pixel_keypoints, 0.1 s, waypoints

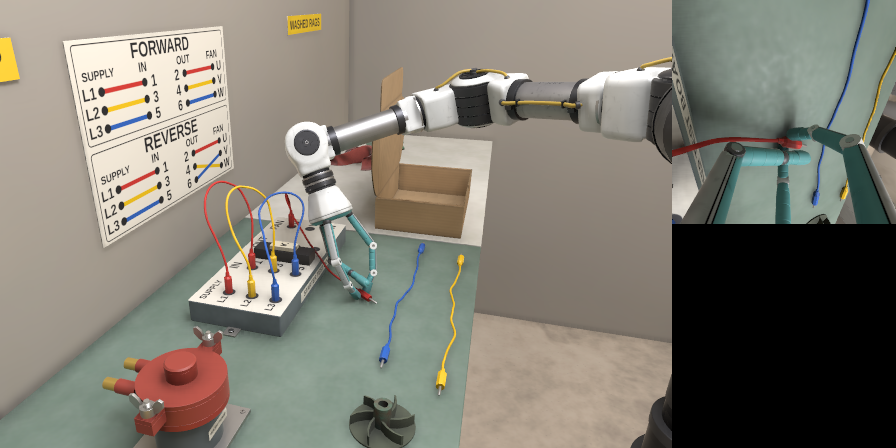R 42 127 980, 34 94 4, 61 -19 -77, 22, tips 0 29 181, 11 4 199, -10 4 199. Base. Camera 514, 0 -92 -40

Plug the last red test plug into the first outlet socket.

R500511501516600495526599507t500499500i489496497m511495497 B500500500
